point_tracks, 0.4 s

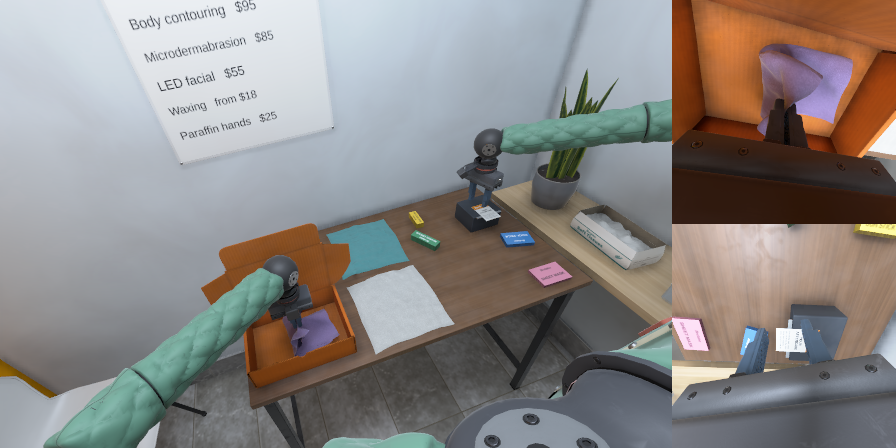R 485 -82 1084, 12 76 64, -54 -49 69, 43. L -110 278 896, 12 76 64, 95 -27 15, 3. Base. Camera 856, -12 -76 -64
0: (483.4, 168.3, 1.007)
1: (485.1, 203.1, 1.062)
2: (469.5, 195.0, 1.105)
10: (286.8, 295.1, 0.819)
11: (299.8, 320.2, 0.897)
12: (292.0, 322.8, 0.894)
base: (0.000, 0.000, 0.000)

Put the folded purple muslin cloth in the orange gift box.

0: (483.5, 168.3, 1.008)
1: (485.2, 203.1, 1.062)
2: (469.6, 195.0, 1.105)
10: (299.8, 295.2, 0.837)
11: (311.0, 319.9, 0.915)
12: (304.3, 322.1, 0.912)
